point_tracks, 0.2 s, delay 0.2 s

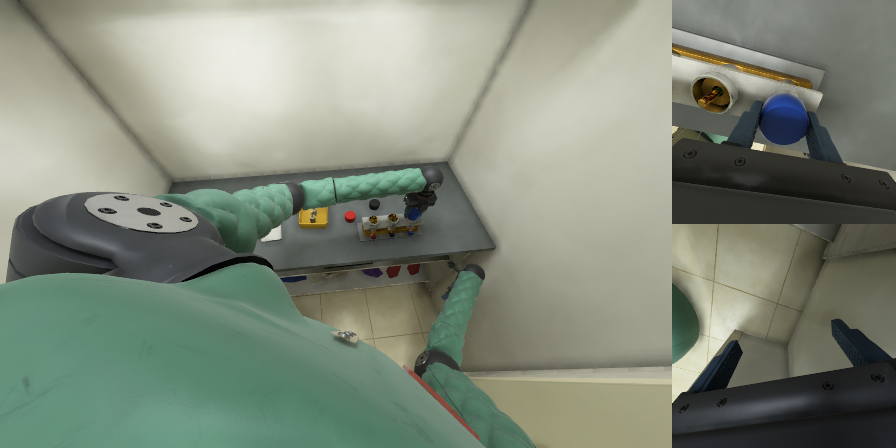R 571 325 1106, 1 56 83, 78 -52 34, 110. L 330 -43 959, 0 56 83, 99 -12 8, 51. Base. Head 34 55. Camera 1677, 0 -56 -83
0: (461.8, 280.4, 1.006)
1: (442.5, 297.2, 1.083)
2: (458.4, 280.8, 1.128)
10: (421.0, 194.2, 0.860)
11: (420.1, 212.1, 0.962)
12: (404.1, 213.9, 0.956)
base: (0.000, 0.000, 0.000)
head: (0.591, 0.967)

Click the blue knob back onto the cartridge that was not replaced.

0: (461.8, 280.4, 1.007)
1: (442.5, 297.2, 1.084)
2: (458.4, 280.9, 1.128)
10: (421.2, 194.1, 0.860)
11: (422.6, 211.7, 0.962)
12: (401.9, 214.1, 0.955)
